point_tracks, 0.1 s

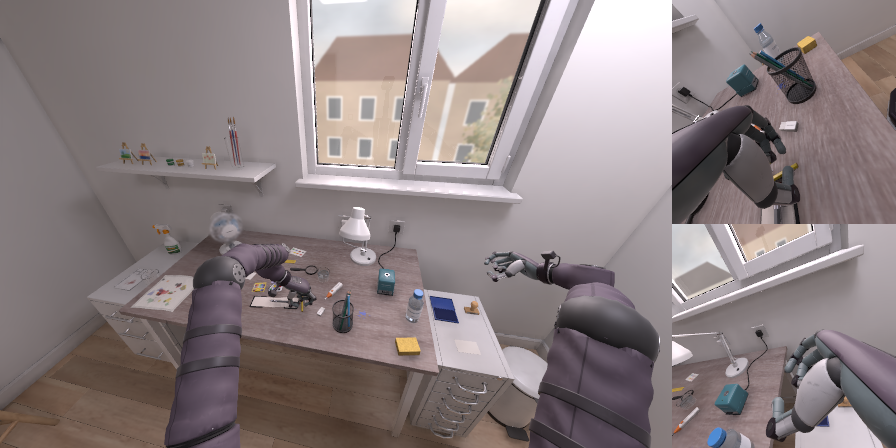R 519 157 784, -77 34 55, 36 -48 80, 22, tips 15 15 122, 15 69 123, 7 35 80, -9 32 70, -22 32 63. L -143 349 942, 3 88 47, -99 9 -12, 8, tips 16 -24 121, 16 -59 123, 7 -35 80, -9 -32 70, -22 -32 63. Camera 814, 0 -85 -52
0: (525.5, 259.1, 0.719)
1: (484.5, 271.7, 0.767)
2: (482.3, 263.9, 0.801)
3: (0.015, 0.015, 0.122)
4: (0.015, 0.069, 0.123)
5: (0.007, 0.035, 0.080)
6: (-0.009, 0.032, 0.070)
7: (-0.022, 0.032, 0.063)
10: (298.0, 284.4, 0.886)
11: (297.6, 306.4, 0.940)
12: (304.3, 305.5, 0.943)
13: (0.016, -0.024, 0.121)
14: (0.016, -0.059, 0.123)
15: (0.007, -0.035, 0.080)
16: (-0.009, -0.032, 0.070)
17: (-0.022, -0.032, 0.063)

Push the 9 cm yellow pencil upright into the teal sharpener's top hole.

0: (525.5, 259.0, 0.719)
1: (484.4, 271.7, 0.767)
2: (482.3, 263.9, 0.801)
3: (0.015, 0.014, 0.121)
4: (0.015, 0.070, 0.122)
5: (0.007, 0.035, 0.079)
10: (298.6, 285.2, 0.888)
11: (297.8, 306.8, 0.943)
12: (304.5, 306.1, 0.947)
13: (0.016, -0.024, 0.122)
15: (0.006, -0.035, 0.080)
